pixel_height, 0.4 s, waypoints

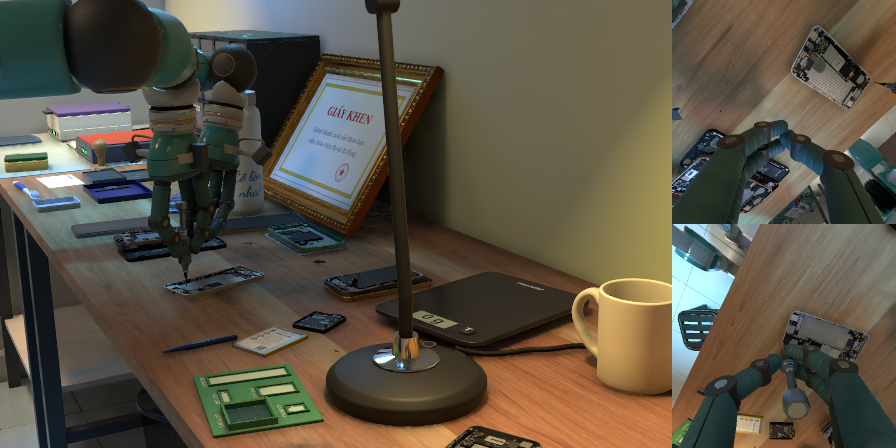R -208 316 1161, 0 100 0, 45 0 89, 4, tips 0 -11 145, 12 9 146, -12 12 146. L -202 335 1324, -20 95 -24, -33 -29 -90, 0, tips 0 4 145, 12 -4 146, -12 -5 146. Base. Camera 391, -1 25 97, 100 2 0

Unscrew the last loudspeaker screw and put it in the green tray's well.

R183242075500597500496t500519489i500488494m500481490 L204225056t500500499i500501499m500501500 B500500500
